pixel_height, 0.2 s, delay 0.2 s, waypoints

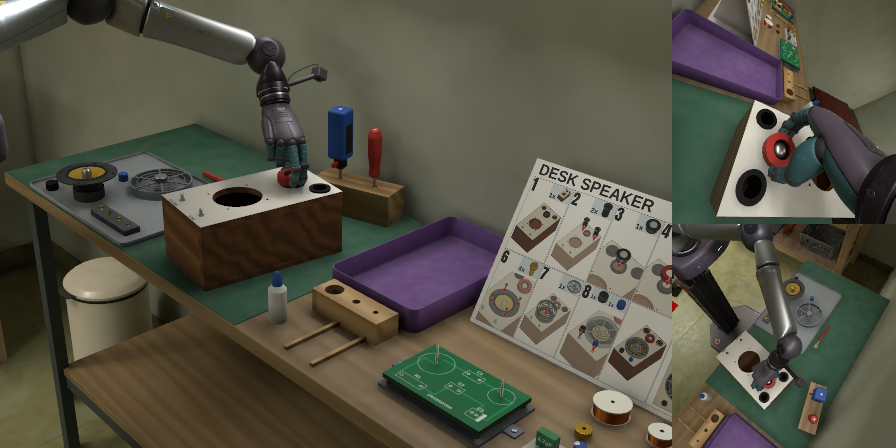R -80 671 1637, 1 100 0, 33 0 -94, 51, tips 14 11 124, 23 77 126, 6 78 125, -10 43 56, -22 42 51. Base. Camera 821, 0 43 90, 100 -1 0

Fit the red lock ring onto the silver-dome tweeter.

R291174148500525501486t502515499i500492498m500491498r500500500l501499501 B500500501
